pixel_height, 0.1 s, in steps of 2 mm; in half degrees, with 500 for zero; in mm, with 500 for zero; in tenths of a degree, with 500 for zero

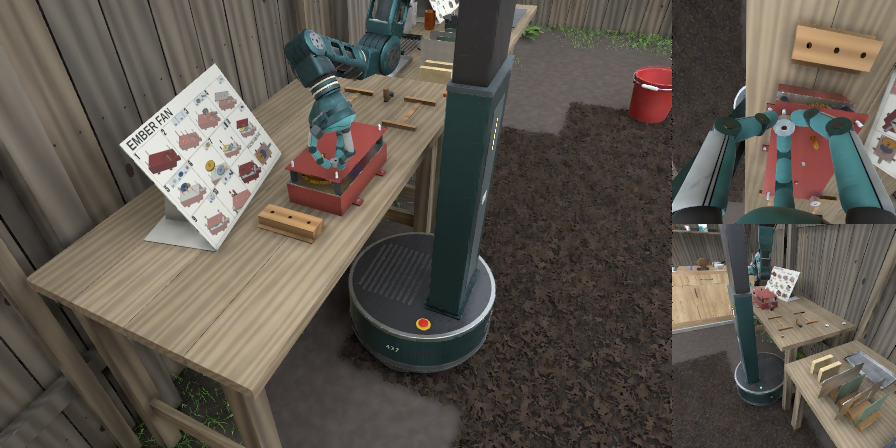R -38 575 913, 0 100 0, -66 0 75, 20, tips 0 -17 152, 16 9 152, -17 10 152. Base. Camera 1543, -4 64 77, 100 6 0

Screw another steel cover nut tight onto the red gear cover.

R335162481500500500485t500509496i489494494m511493494 B500500500
